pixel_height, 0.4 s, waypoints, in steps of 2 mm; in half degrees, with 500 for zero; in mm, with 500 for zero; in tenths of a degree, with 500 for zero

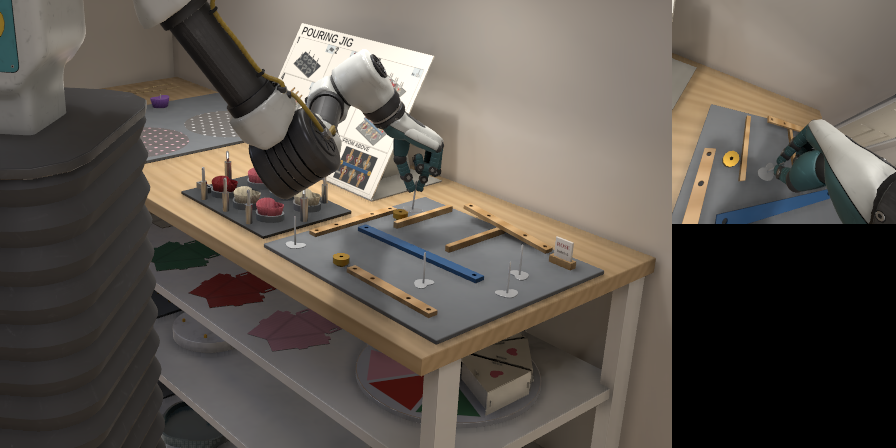R 146 548 1518, 0 100 0, 98 0 20, 0, tips 15 39 124, 16 54 126, 7 44 71, -10 41 63, -22 39 57. Base. Camera 1447, 1 38 92, 100 -1 0

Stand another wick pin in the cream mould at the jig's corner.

R336162454499544499500t500503499i501497499m500500501r500500500l500500500 B500500500
